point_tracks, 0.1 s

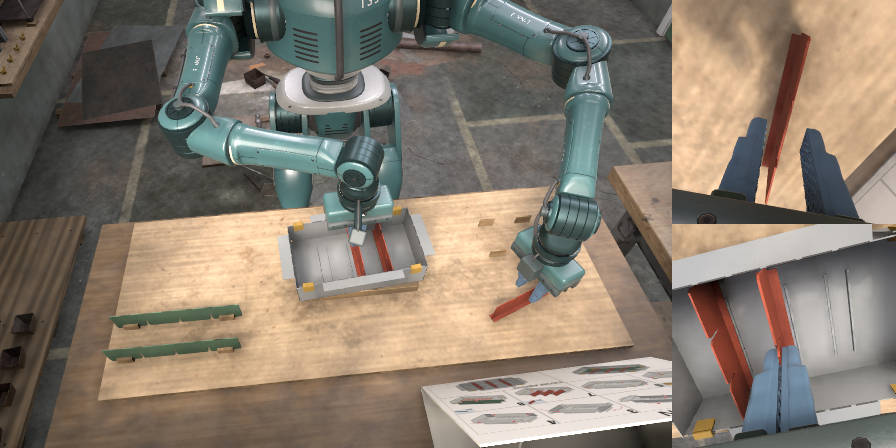R 37 26 867, 1 57 82, -98 15 -10, 0. L 352 117 854, 3 61 79, 44 70 -56, 26. Base. Camera 833, -2 -61 -80
0: (357.3, 197.6, 0.768)
1: (360.5, 236.4, 0.868)
2: (349.8, 238.2, 0.866)
10: (550.3, 250.2, 0.759)
11: (537.0, 297.4, 0.841)
12: (519.9, 277.6, 0.867)
base: (0.000, 0.000, 0.000)

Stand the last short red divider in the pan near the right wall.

0: (356.2, 198.7, 0.782)
1: (360.1, 239.1, 0.879)
2: (349.7, 240.8, 0.877)
10: (546.8, 255.9, 0.772)
11: (534.0, 301.9, 0.854)
12: (517.3, 282.3, 0.880)
